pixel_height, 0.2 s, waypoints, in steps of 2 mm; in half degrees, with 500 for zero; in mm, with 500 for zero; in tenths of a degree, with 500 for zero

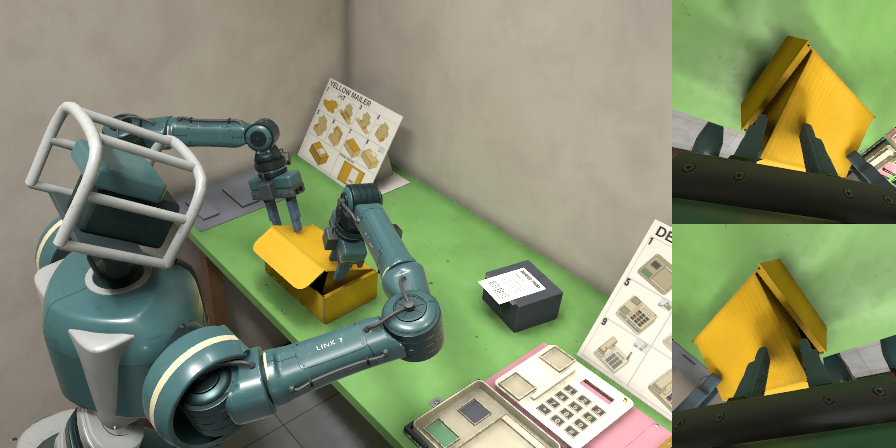R 0 876 1108, -21 94 28, 19 32 -93, 38. L -109 877 1250, 23 93 -28, 85 -33 -41, 42. Base. Camera 1816, 0 57 82, 100 0 0

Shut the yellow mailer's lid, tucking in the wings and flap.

R346258481499500500506 L287212480500500501502 B500500500
